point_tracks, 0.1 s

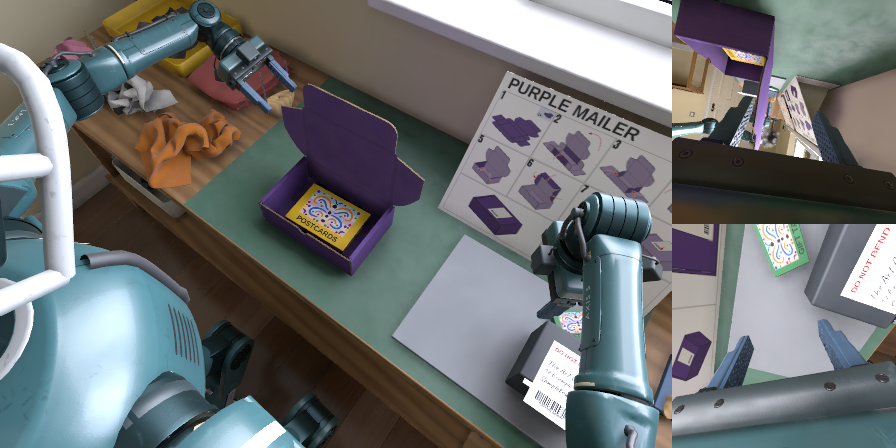R 336 104 662, 4 51 86, -13 85 -51, 76. L -122 -270 860, 71 69 13, 61 -69 38, 70. Base. Camera 1480, -4 -52 -85
0: (575.8, 253.7, 0.559)
1: (537.9, 260.4, 0.686)
2: (545.5, 315.5, 0.638)
10: (235.3, 52.9, 0.844)
11: (291.2, 83.3, 0.877)
12: (263.0, 107.8, 0.842)
base: (0.000, 0.000, 0.000)

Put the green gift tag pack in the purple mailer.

0: (619.5, 262.3, 0.550)
1: (570.4, 267.9, 0.678)
2: (587.7, 324.6, 0.628)
10: (235.3, 52.8, 0.844)
11: (291.1, 83.3, 0.877)
12: (262.9, 107.7, 0.843)
base: (0.000, 0.000, -0.001)
